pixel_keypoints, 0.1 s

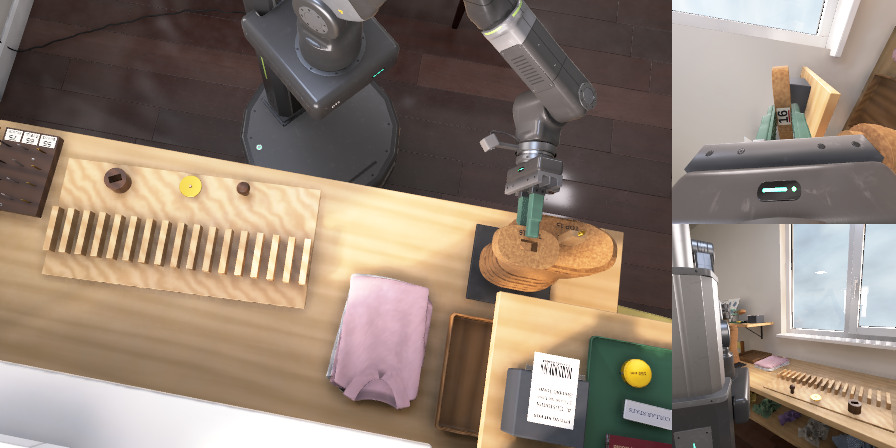R 330 13 1037, -16 97 -18, -22 14 97, 20. Base. Camera 1478, 1 -21 -98

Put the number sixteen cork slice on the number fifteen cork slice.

R728402497721497503716501485 B500500500
